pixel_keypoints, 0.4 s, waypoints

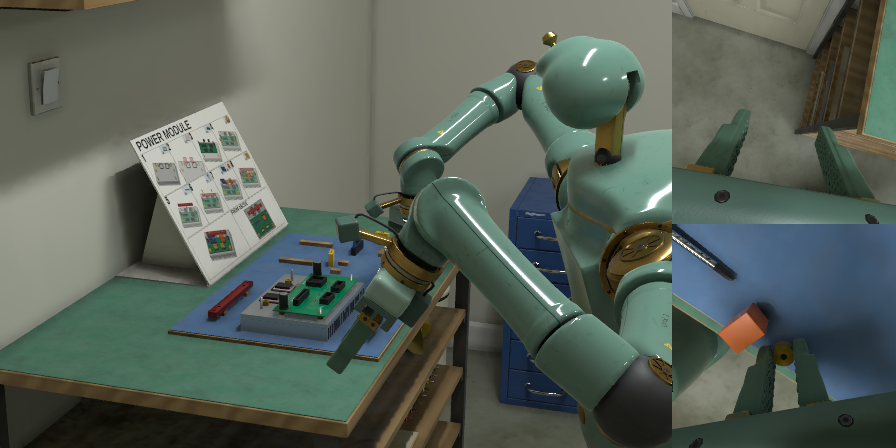R 143 93 2027, -1 96 28, -55 -24 80, 18. L 12 148 1319, -54 76 36, 25 -27 93, 60. Camera 702, 1 -96 -29

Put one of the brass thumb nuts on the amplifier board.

R566452489573550492558545486 L566572500
